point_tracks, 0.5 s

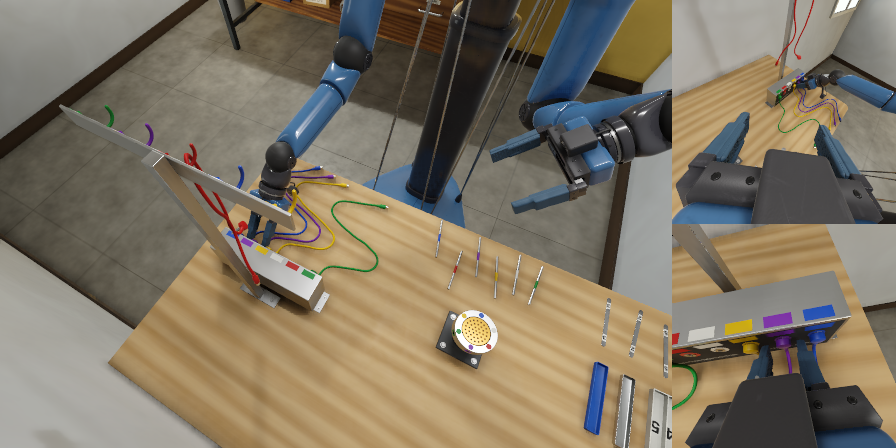R -204 38 864, -32 89 32, -88 -41 25, 36. L 282 -74 531, -85 33 42, -9 -87 48, 94. Base. Camera 831, -3 -49 -87
0: (269.3, 195.6, 0.825)
1: (266.5, 241.8, 0.857)
2: (249.1, 232.8, 0.871)
10: (595.3, 146.4, 0.481)
11: (496.4, 151.0, 0.559)
12: (521.1, 207.4, 0.504)
base: (0.000, 0.000, 0.000)

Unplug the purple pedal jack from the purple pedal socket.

0: (268.3, 196.8, 0.823)
1: (265.5, 243.0, 0.855)
2: (248.1, 234.0, 0.869)
10: (595.4, 146.1, 0.481)
11: (496.5, 150.7, 0.559)
12: (521.2, 207.1, 0.504)
